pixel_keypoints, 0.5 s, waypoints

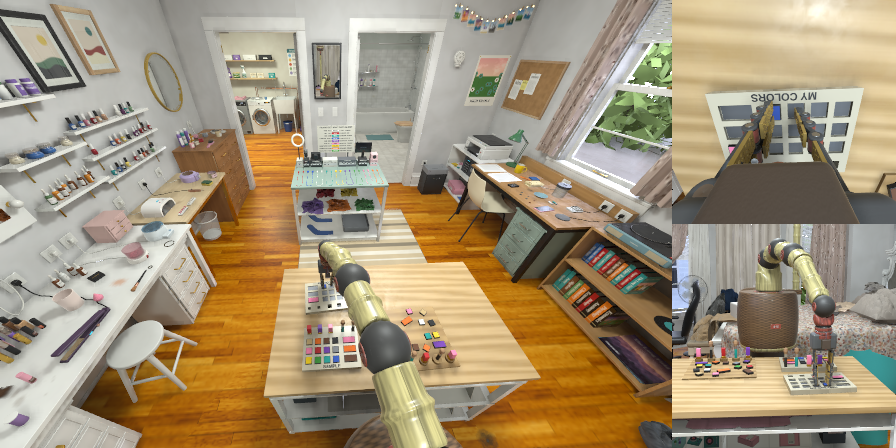R -50 338 1270, -1 79 61, 99 -8 11, 34. Base. Camera 1092, 0 -79 -61

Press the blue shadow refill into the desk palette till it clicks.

R490568504486590504495588503 B500500500
